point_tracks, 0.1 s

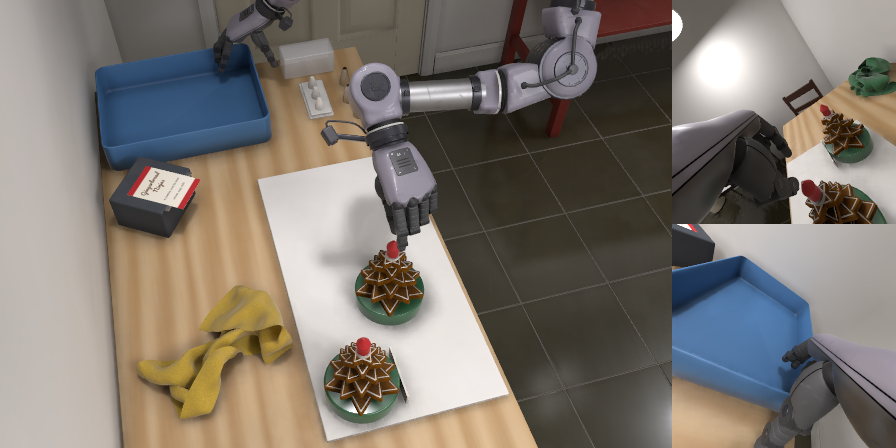R -197 -357 1581, 1 63 78, -100 5 -3, 96, tips 15 -12 123, 26 105 124, 5 106 125, -16 106 122, -40 102 103. L 99 16 1093, 12 81 58, -32 -52 79, 15, tips 14 -25 125, 22 -67 125, 5 -43 74, -11 -40 66, -27 -38 59. Base. Camera 1062, -1 -63 -78
0: (240.6, 16.9, 1.488)
1: (272.7, 61.7, 1.583)
2: (220.5, 63.9, 1.580)
3: (0.015, -0.012, 0.123)
4: (0.026, 0.105, 0.124)
5: (0.005, 0.106, 0.125)
6: (-0.016, 0.106, 0.122)
7: (-0.040, 0.102, 0.103)
10: (393.4, 167.1, 1.024)
11: (395.0, 227.5, 1.107)
12: (403.9, 239.6, 1.079)
13: (0.014, -0.025, 0.125)
14: (0.022, -0.067, 0.125)
15: (0.005, -0.043, 0.074)
16: (-0.011, -0.040, 0.066)
17: (-0.027, -0.038, 0.059)
base: (0.000, 0.000, 0.000)

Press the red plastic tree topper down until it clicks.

0: (240.7, 17.0, 1.488)
1: (272.8, 61.8, 1.583)
2: (220.6, 64.0, 1.580)
10: (404.6, 168.0, 1.019)
11: (394.6, 227.8, 1.104)
12: (405.8, 240.4, 1.079)
13: (0.015, -0.025, 0.125)
14: (0.023, -0.067, 0.125)
15: (0.005, -0.043, 0.073)
16: (-0.011, -0.040, 0.065)
